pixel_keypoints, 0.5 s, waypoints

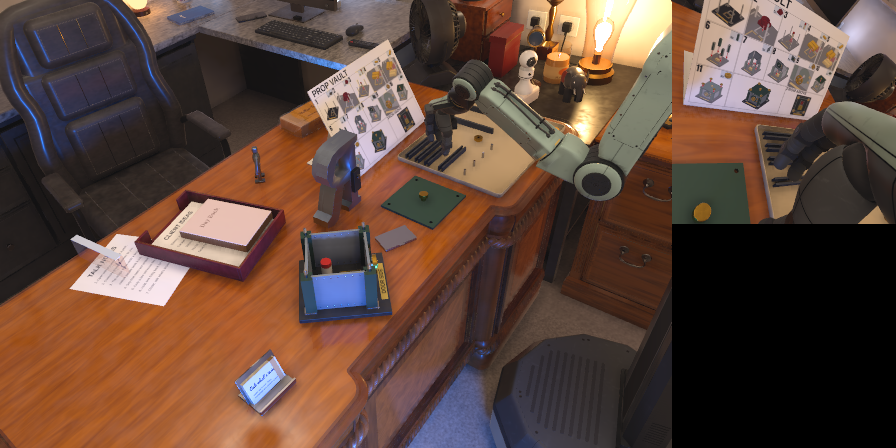R 277 -219 1449, 8 75 65, -22 -62 75, 53, tips 19 19 149, 30 92 150, 8 89 150, -13 48 80. Base. Camera 983, -8 -76 -65

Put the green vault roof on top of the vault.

R588350517592416520582399512t500508500i500493499m500495499r500500500 B500500500
